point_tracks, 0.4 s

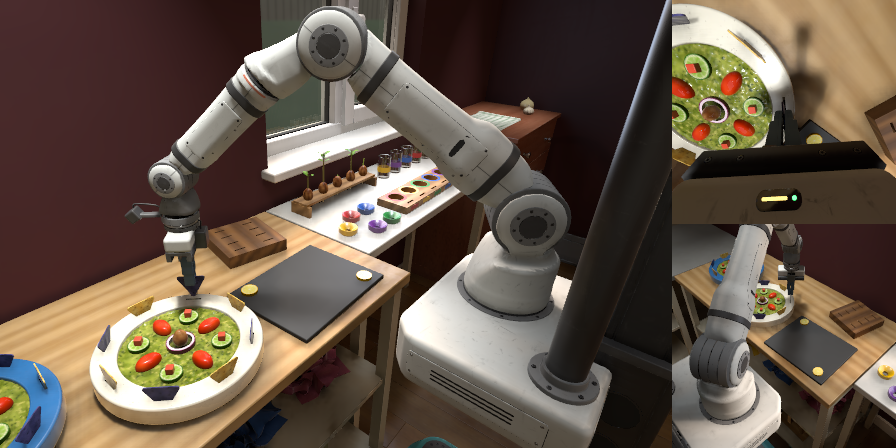R -299 111 880, -2 89 45, -11 -45 88, 2. Base. Camera 1406, 3 -89 -45
0: (181.1, 225.3, 0.826)
1: (188.3, 280.3, 0.870)
2: (190.4, 274.1, 0.890)
base: (0.000, 0.000, 0.000)

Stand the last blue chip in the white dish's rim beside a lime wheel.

0: (181.8, 230.0, 0.830)
1: (188.7, 285.0, 0.873)
2: (191.1, 277.7, 0.896)
